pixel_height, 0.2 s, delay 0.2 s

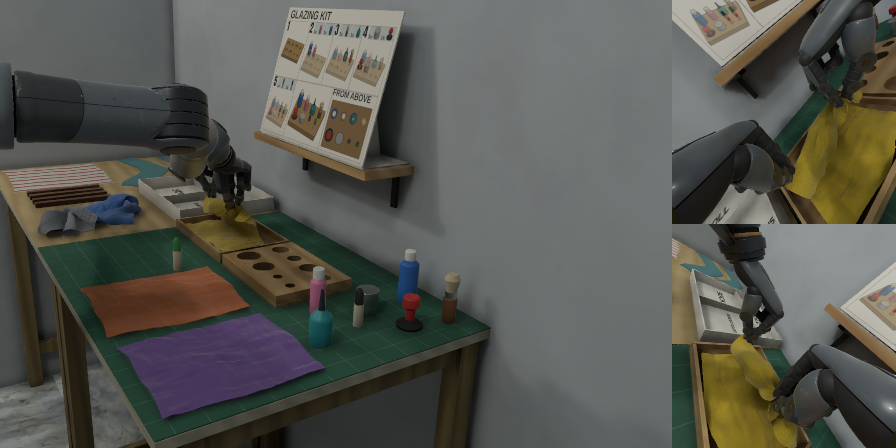R -222 419 1388, 6 98 18, 30 -19 94, 0, tips 15 39 123, 24 52 125, 6 50 124, -14 43 57. L -295 434 1511, 11 99 4, -96 12 -24, 0, tips 16 -45 123, 24 -51 125, 6 -46 124, -14 -43 56. Base. Camera 531, 1 32 95, 100 -5 0

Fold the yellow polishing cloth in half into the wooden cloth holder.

R239188139514518495500t507536481i498478489m500481488r500500500 L216183117503495488500t507463478i498523489m500517488r500501500
